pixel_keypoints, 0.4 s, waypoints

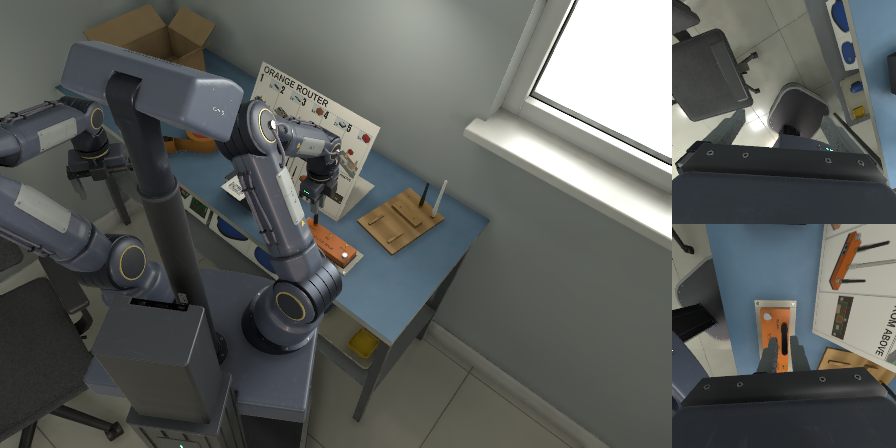R -49 -48 1310, -8 61 79, 54 -63 55, 17. L -533 -82 1159, -8 61 79, 95 -19 25, 110. Base. Camera 1119, 8 -61 -79

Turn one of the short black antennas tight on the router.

R483428503483481503479467503 L260392500 B500500500
